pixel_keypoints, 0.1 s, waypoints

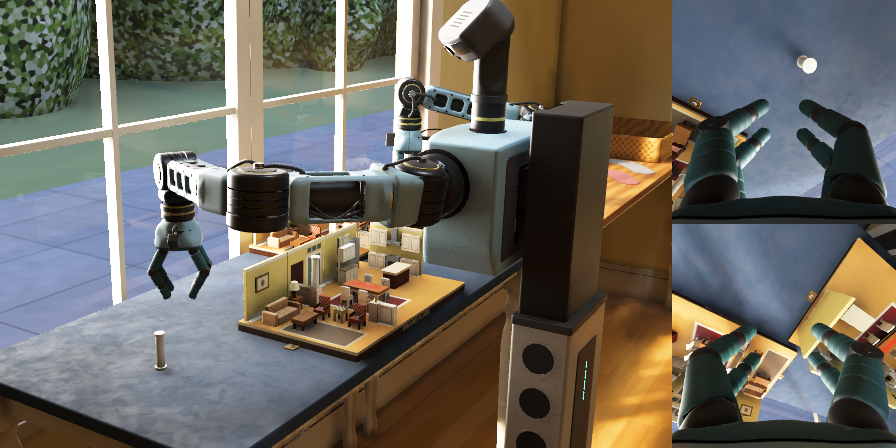R 170 -97 2126, -2 96 27, -4 27 -96, 57, tips 19 -36 131, 19 37 131, -19 36 131, -19 -36 131. L -284 118 1620, -1 96 27, -100 0 -5, 30, tips 19 23 131, 19 -23 131, -19 -23 131, -19 23 131. Base. Camera 671, 1 -96 -27

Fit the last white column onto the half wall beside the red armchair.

R571365500568433499570443502t500500500i500500500m500500500r500500500 L319522483311621475332613491t500500500i500500500m500500500r500501500 B500500500
